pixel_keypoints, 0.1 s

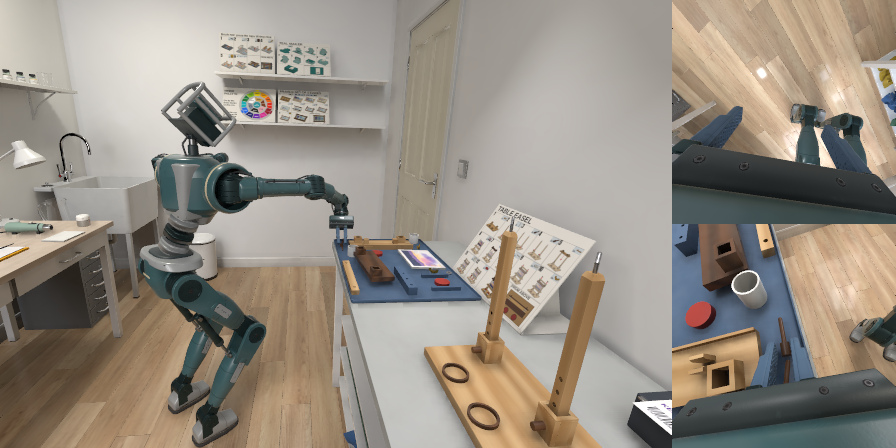R 26 78 1495, 2 89 -45, -100 -2 -7, 20. L -600 -138 1789, -3 96 27, 74 21 -64, 110. Base. Camera 514, 3 -96 -28

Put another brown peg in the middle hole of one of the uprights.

R504491501509526501500526501 L386427500 B500500500
